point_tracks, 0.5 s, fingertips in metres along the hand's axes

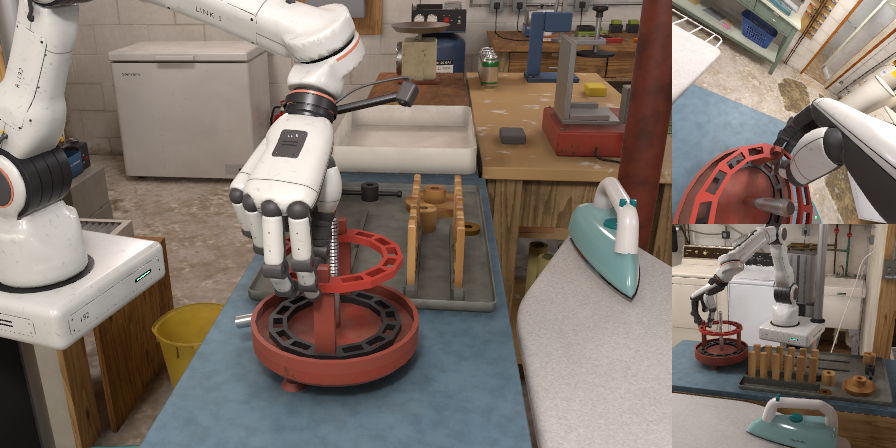R -33 66 831, 5 91 41, -39 39 -83, 17, tips 20 45 177, 34 83 178, 9 83 177, -14 61 79, -31 60 72. Base. Camera 538, -2 -93 -38
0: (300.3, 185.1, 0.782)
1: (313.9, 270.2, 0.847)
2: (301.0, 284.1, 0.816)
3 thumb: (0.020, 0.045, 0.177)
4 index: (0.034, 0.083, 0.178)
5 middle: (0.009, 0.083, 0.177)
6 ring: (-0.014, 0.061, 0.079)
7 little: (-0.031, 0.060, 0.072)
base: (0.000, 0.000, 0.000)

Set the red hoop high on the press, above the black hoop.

0: (300.4, 187.8, 0.785)
1: (315.5, 270.9, 0.852)
2: (299.6, 288.2, 0.814)
3 thumb: (0.020, 0.040, 0.177)
4 index: (0.034, 0.089, 0.178)
5 middle: (0.009, 0.089, 0.178)
6 ring: (-0.014, 0.061, 0.080)
7 little: (-0.031, 0.059, 0.073)
